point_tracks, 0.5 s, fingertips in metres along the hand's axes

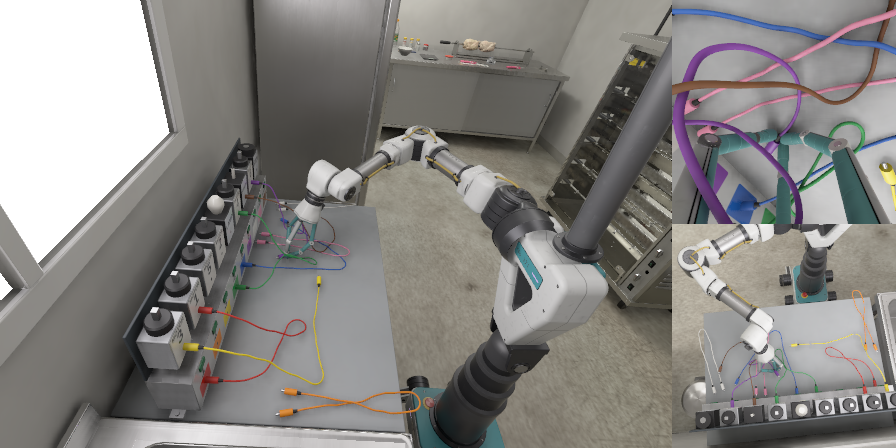R -151 100 1102, -41 83 38, 52 56 -65, 4, tips 0 -17 199, 2 0 199, -6 2 200. Base. Camera 781, 9 -78 -61
0: (302.2, 223.3, 1.056)
1: (287.0, 251.5, 1.110)
2: (290.2, 256.1, 1.094)
3 thumb: (0.000, -0.017, 0.199)
4 index: (0.002, 0.000, 0.199)
5 middle: (-0.006, 0.002, 0.200)
base: (0.000, 0.000, 0.000)

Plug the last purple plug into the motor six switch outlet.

0: (303.3, 215.5, 1.031)
1: (287.6, 243.8, 1.089)
2: (290.2, 248.7, 1.071)
3 thumb: (0.000, -0.010, 0.197)
4 index: (-0.007, -0.005, 0.195)
5 middle: (0.008, -0.004, 0.195)
